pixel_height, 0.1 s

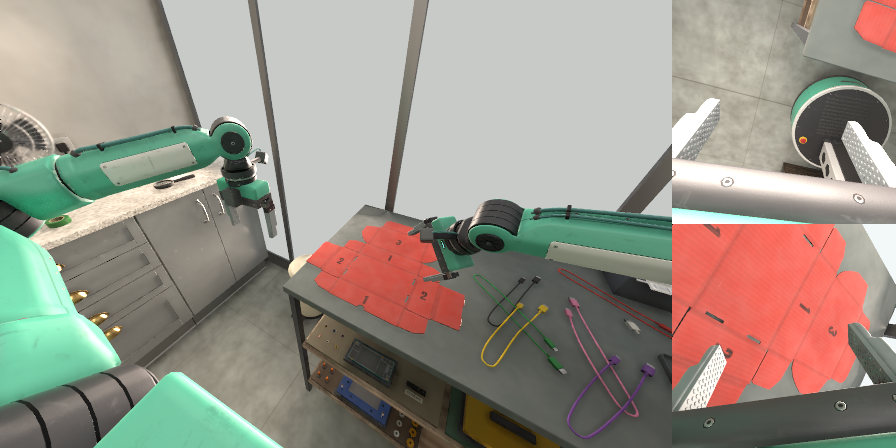R 217 387 426, -27 80 53, -21 -59 78, 110. L -205 317 455, 0 100 0, 90 0 -43, 110. Base. Camera 547, 0 57 82, 100 0 0

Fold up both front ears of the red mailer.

R428272130467527501500 L252225230500500500500 B500500500
